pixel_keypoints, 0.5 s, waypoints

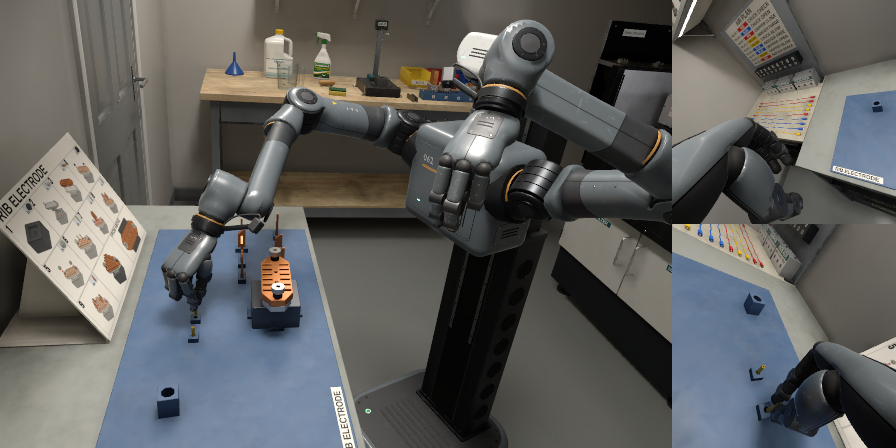R -276 150 965, -9 89 45, -55 34 -76, 0, tips 15 35 124, 24 50 125, 6 44 70, -13 41 62. L 155 -16 669, -8 89 45, 51 -35 78, 35, tips 17 -21 124, 26 -72 125, 6 -72 124, -13 -40 67. Base. Camera 650, 9 -89 -45

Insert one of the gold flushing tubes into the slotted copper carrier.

R359511485366590486358597486t502508498i500497499m500500501r500500500 L632350500622470503607492497t500500500i500500500m500500500r500500500 B500500500
